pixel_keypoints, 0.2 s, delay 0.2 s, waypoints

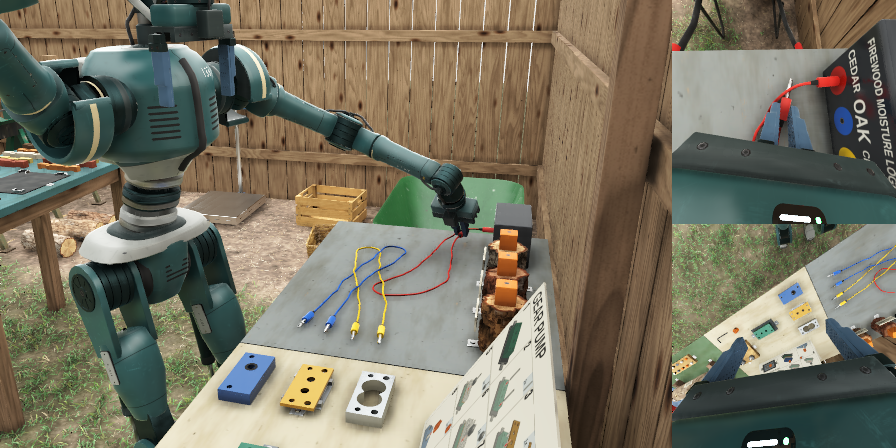R -200 -191 884, 1 94 35, 56 -29 78, 110. L 333 18 1617, 32 60 73, 84 18 -51, 13. Base. Camera 626, -1 -94 -35

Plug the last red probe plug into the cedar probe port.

R355172500 L616453492627497495621495491 B501500500
